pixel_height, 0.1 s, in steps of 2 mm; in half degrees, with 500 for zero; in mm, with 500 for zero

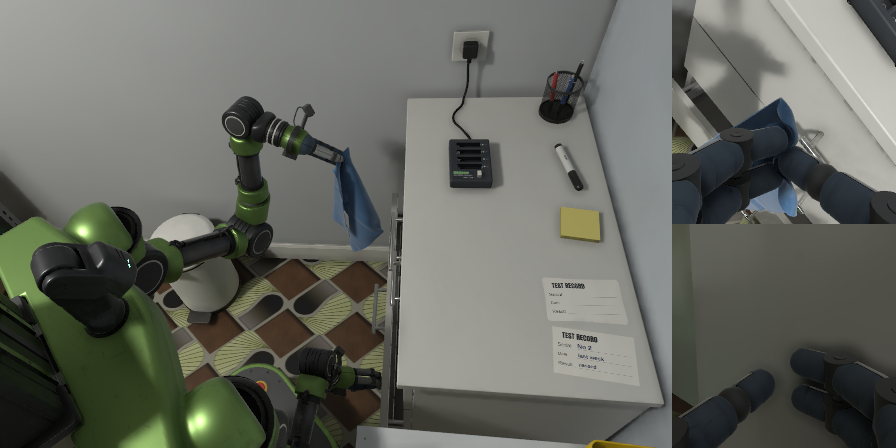R -41 1379 457, 78 62 6, 62 -78 4, 9, tips 0 -14 146, 12 12 147, -12 11 146. L -90 869 826, 73 68 11, 51 -43 -75, 0, tips 0 6 143, 12 -7 145, -12 -7 145. Camera 1480, -9 81 59, 99 11 0

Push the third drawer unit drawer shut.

R387383051500500499508t500498500i500502500m500514504 L336157305t500495498i500504499m500505498
